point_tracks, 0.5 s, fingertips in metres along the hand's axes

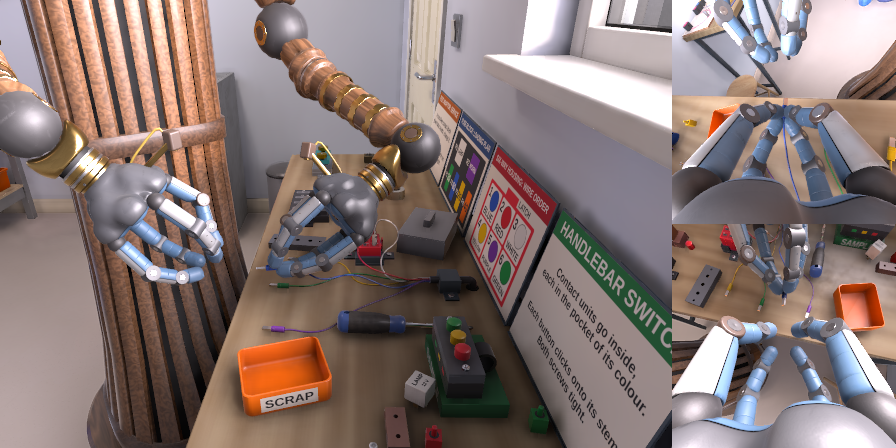R -200 47 713, 67 61 43, -37 77 -52, 36, tips 0 -28 178, 28 0 179, 0 28 179, -28 0 179. L -83 60 746, -75 65 -9, -58 -58 57, 5, tips 0 13 179, 13 0 179, 1 -12 179, -12 0 179. Base. Camera 1275, -1 -90 -43
0: (133.7, 204.7, 0.661)
1: (211.1, 239.7, 0.728)
2: (192.0, 269.7, 0.699)
3 thumb: (0.000, -0.028, 0.178)
4 index: (0.028, 0.000, 0.179)
5 middle: (0.000, 0.028, 0.179)
6 ring: (-0.028, 0.000, 0.179)
10: (339.3, 211.8, 0.757)
11: (277.8, 256.3, 0.753)
12: (286.1, 266.4, 0.738)
13 thumb: (0.000, 0.013, 0.179)
14 index: (0.013, 0.000, 0.179)
15 middle: (0.001, -0.012, 0.179)
16 ring: (-0.012, 0.000, 0.179)
base: (0.000, 0.000, 0.000)

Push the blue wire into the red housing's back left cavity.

0: (133.7, 204.7, 0.661)
1: (211.1, 239.5, 0.728)
2: (191.9, 269.8, 0.699)
4 index: (0.028, 0.000, 0.178)
6 ring: (-0.028, 0.000, 0.178)
10: (339.1, 176.9, 0.764)
11: (295.7, 237.2, 0.772)
12: (304.5, 243.4, 0.761)
13 thumb: (0.000, 0.010, 0.178)
14 index: (0.011, 0.000, 0.178)
15 middle: (0.000, -0.011, 0.178)
16 ring: (-0.009, 0.000, 0.176)
